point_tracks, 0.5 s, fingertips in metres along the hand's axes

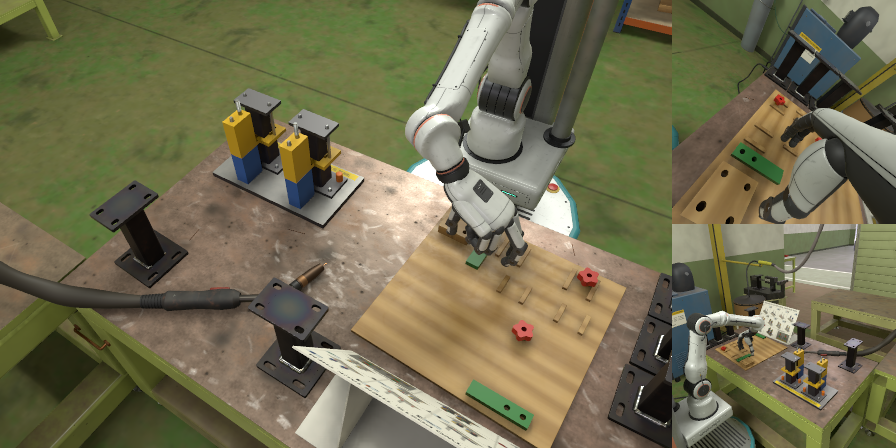R 314 38 1154, 4 65 76, 80 43 -41, 112, tips 21 0 177, 34 133 178, 9 133 178, -14 57 94, -31 55 85. Base. Camera 981, -5 -65 -76
0: (489.0, 203.0, 1.063)
1: (452.1, 227.4, 1.181)
2: (507.9, 254.2, 1.126)
3 thumb: (0.021, 0.000, 0.177)
4 index: (0.034, 0.133, 0.178)
5 middle: (0.009, 0.133, 0.178)
6 ring: (-0.014, 0.057, 0.094)
7 little: (-0.031, 0.055, 0.085)
base: (0.000, 0.000, 0.000)

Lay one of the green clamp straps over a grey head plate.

0: (488.6, 206.7, 1.072)
1: (454.5, 231.8, 1.188)
2: (505.2, 256.2, 1.137)
3 thumb: (0.021, 0.007, 0.177)
4 index: (0.034, 0.125, 0.178)
5 middle: (0.009, 0.125, 0.178)
7 little: (-0.030, 0.055, 0.084)
